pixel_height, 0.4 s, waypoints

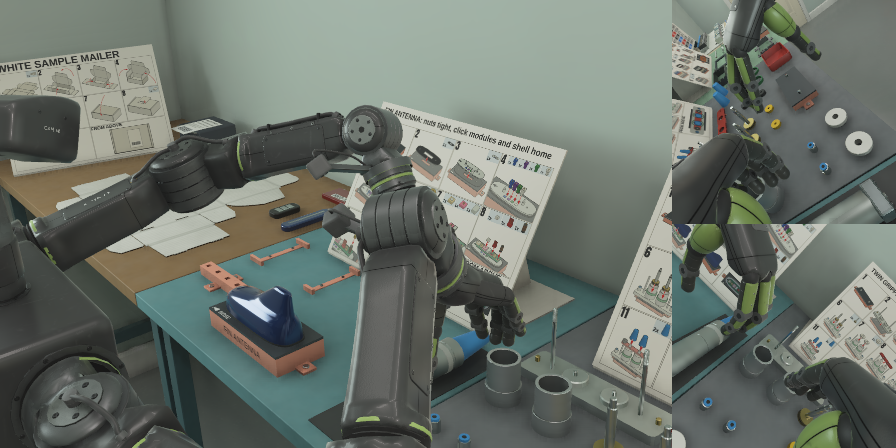R 104 478 732, 0 100 1, 68 -1 73, 96, tips 15 -12 123, 21 106 124, 4 106 125, -13 107 122, -28 104 102. L 66 497 898, -7 100 -4, -59 -1 81, 61, tips 15 -9 124, 21 -84 126, 4 -85 125, -13 -84 122, -27 -87 110. Base. Camera 641, -2 40 92, 100 6 0

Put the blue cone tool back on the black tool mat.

done
